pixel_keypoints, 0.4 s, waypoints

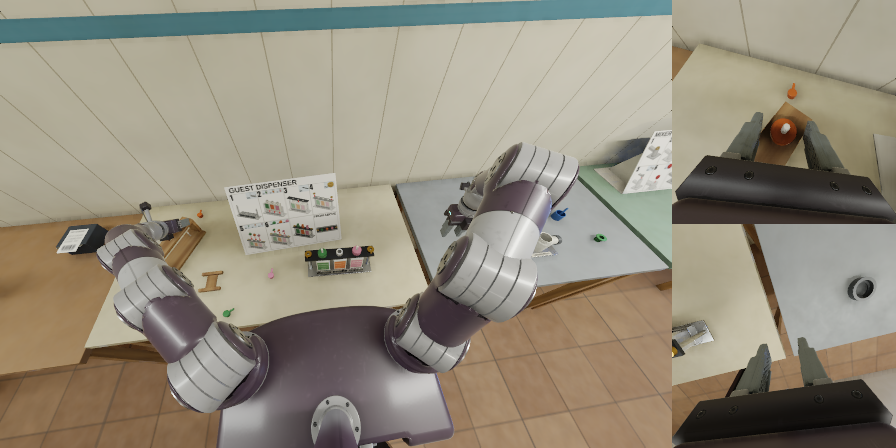R 392 26 765, -1 57 82, 100 -2 2, 38. L -647 -3 918, -14 -17 98, 98 -17 11, 57. Base. Camera 1714, 0 -57 -82

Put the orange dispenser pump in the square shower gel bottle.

R630478500605510500621510500 L324506500345497497339498503 B500500500
